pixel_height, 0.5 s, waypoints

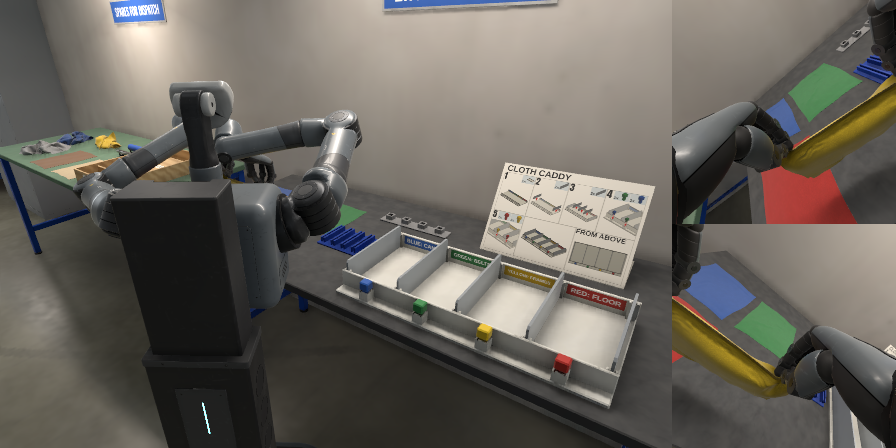R -269 490 1358, 1 100 -1, 65 0 76, 0, tips 14 53 117, 24 53 123, 6 62 123, -13 56 121. L -414 487 1485, 0 100 0, -66 0 -75, 0, tips 16 -54 118, 24 -57 124, 6 -59 122, -13 -55 121. Base. Camera 728, -2 43 90, 100 4 0

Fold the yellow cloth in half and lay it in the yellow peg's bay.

R251180252501501500500t506515492i499484492m500493497r500500500 L216169255500501500500t505482490i498519491m500503499r500500500 B500500500
